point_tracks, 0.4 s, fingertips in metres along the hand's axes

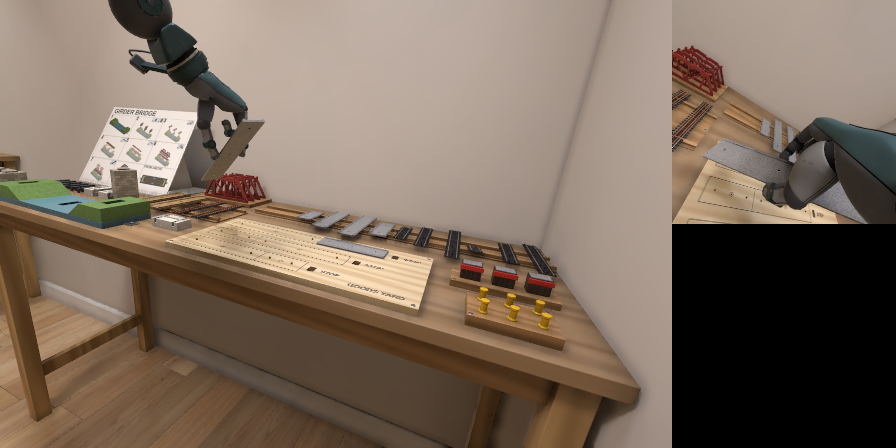R -204 -139 585, -1 94 35, 69 -25 68, 24, tips 16 20 124, 15 73 125, 6 44 68. Base. Camera 226, 8 -96 -27
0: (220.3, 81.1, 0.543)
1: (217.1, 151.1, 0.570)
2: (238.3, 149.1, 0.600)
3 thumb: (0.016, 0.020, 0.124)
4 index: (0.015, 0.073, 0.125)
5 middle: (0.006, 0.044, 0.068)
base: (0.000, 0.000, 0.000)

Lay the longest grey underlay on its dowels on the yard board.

0: (220.8, 81.8, 0.544)
1: (221.5, 151.3, 0.576)
2: (235.3, 150.1, 0.595)
3 thumb: (0.016, 0.025, 0.123)
4 index: (0.016, 0.068, 0.125)
base: (-0.033, 0.000, 0.027)
